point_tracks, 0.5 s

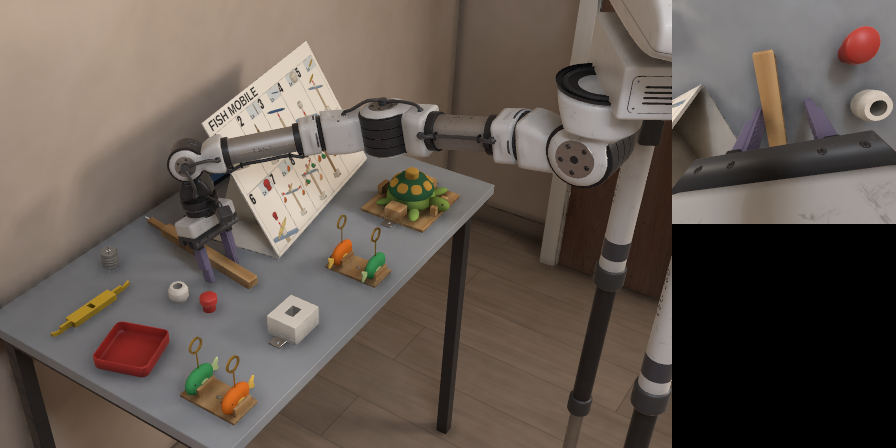R -218 82 1690, 22 88 42, -61 46 -65, 54. Base. Camera 1040, 0 -82 -57
0: (202.3, 210.2, 1.639)
1: (233.4, 256.9, 1.714)
2: (206.3, 276.2, 1.665)
base: (0.000, 0.000, 0.000)

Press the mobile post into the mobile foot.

0: (201.9, 207.3, 1.636)
1: (223.4, 261.1, 1.692)
2: (216.1, 266.3, 1.679)
